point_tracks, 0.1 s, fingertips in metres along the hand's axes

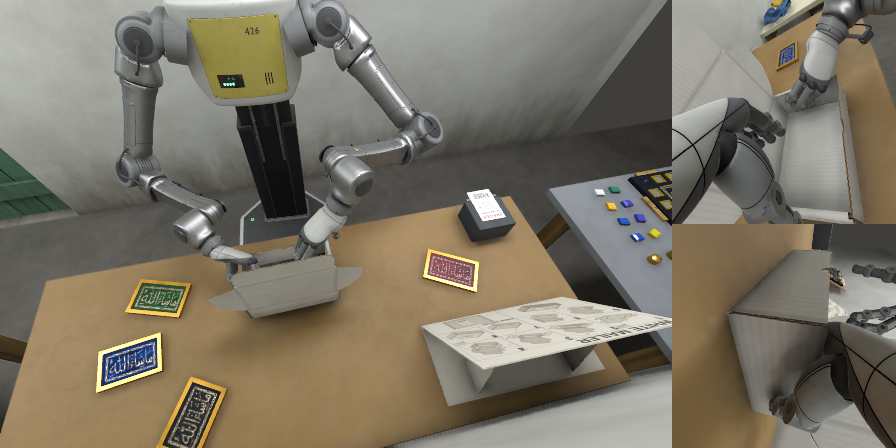R -240 191 873, 19 98 -1, 98 -19 7, 8, tips 17 39 133, 24 63 135, 7 64 134, -11 64 132. L -50 60 848, 0 55 84, 75 -56 36, 104, tips 9 10 133, 25 -112 135, 6 -113 135, -12 -113 132. Base. Camera 877, 0 -55 -83
0: (238.9, 249.8, 0.874)
1: (242.1, 293.9, 0.872)
2: (252.2, 291.8, 0.874)
3 thumb: (0.017, 0.039, 0.133)
4 index: (0.024, 0.063, 0.135)
5 middle: (0.007, 0.064, 0.134)
6 ring: (-0.011, 0.064, 0.132)
10: (313.4, 220.6, 0.748)
11: (333.5, 232.6, 0.871)
12: (297.6, 259.7, 0.826)
13 thumb: (0.009, 0.010, 0.133)
14 index: (0.025, -0.112, 0.135)
15 middle: (0.006, -0.113, 0.135)
16 ring: (-0.012, -0.113, 0.132)
base: (0.000, 0.000, 0.000)

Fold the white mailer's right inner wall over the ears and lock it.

0: (238.3, 249.9, 0.868)
1: (242.0, 294.1, 0.870)
2: (252.0, 292.0, 0.871)
3 thumb: (0.017, 0.041, 0.132)
5 middle: (0.007, 0.065, 0.134)
6 ring: (-0.011, 0.065, 0.132)
10: (313.2, 220.7, 0.748)
11: (333.4, 232.6, 0.871)
12: (297.6, 259.7, 0.826)
13 thumb: (0.008, 0.009, 0.133)
14 index: (0.025, -0.113, 0.135)
15 middle: (0.007, -0.112, 0.135)
16 ring: (-0.012, -0.113, 0.131)
